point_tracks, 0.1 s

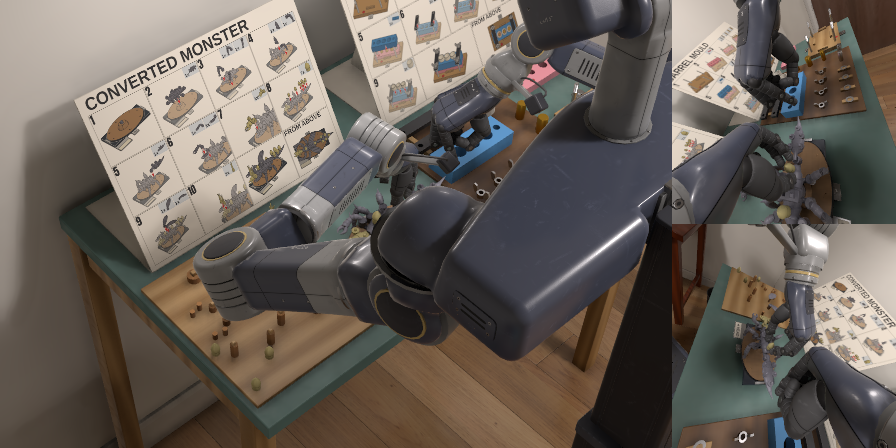R 191 -109 1784, -1 68 73, -98 14 -14, 0, tips 21 44 80, 18 47 124, 6 43 74, -10 40 66, -22 39 59. L 103 -42 1764, 1 71 71, -27 68 -68, 15, tips 15 -32 125, 24 -62 126, 6 -62 125, -10 -40 64, -22 -39 58. Base. Camera 1345, 1 -68 -73
0: (460.1, 98.4, 1.697)
1: (459.1, 154.5, 1.786)
2: (447.2, 156.1, 1.783)
3: (0.021, 0.044, 0.080)
4: (0.018, 0.047, 0.124)
5: (0.006, 0.043, 0.074)
6: (-0.010, 0.040, 0.066)
7: (-0.022, 0.039, 0.059)
10: (401.4, 139.6, 1.679)
11: (396.6, 204.3, 1.752)
12: (401.7, 189.5, 1.776)
13: (0.015, -0.032, 0.125)
14: (0.024, -0.062, 0.126)
15: (0.006, -0.062, 0.125)
16: (-0.010, -0.040, 0.064)
17: (-0.022, -0.039, 0.058)
base: (0.000, 0.000, 0.000)

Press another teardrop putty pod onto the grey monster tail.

0: (460.1, 98.3, 1.697)
1: (459.2, 154.5, 1.786)
2: (447.2, 156.1, 1.783)
3: (0.021, 0.044, 0.081)
4: (0.018, 0.047, 0.125)
7: (-0.022, 0.039, 0.060)
10: (401.6, 135.3, 1.673)
11: (396.9, 200.4, 1.746)
12: (402.0, 185.5, 1.770)
16: (-0.010, -0.040, 0.065)
17: (-0.021, -0.039, 0.059)
